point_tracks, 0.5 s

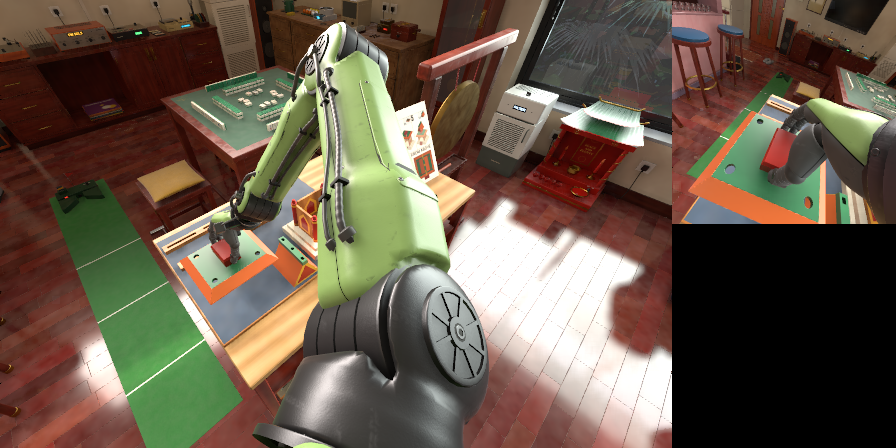R -270 63 717, -21 80 56, -69 -53 50, 64, tips 15 9 124, 24 87 125, 7 87 125, -11 43 56. Base. Head -70 46. Camera 742, 0 -69 -72
0: (224.5, 207.9, 0.651)
1: (233.4, 258.7, 0.697)
2: (216.4, 239.3, 0.738)
3: (0.015, 0.009, 0.124)
4: (0.024, 0.087, 0.125)
5: (0.007, 0.087, 0.125)
6: (-0.011, 0.043, 0.056)
base: (0.000, 0.000, 0.000)
head: (-1.221, 0.804)

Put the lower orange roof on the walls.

0: (227.5, 201.2, 0.666)
1: (234.4, 249.6, 0.715)
2: (220.6, 234.3, 0.750)
3: (0.016, 0.021, 0.123)
4: (0.023, 0.082, 0.125)
5: (0.006, 0.081, 0.124)
head: (-1.220, 0.804)
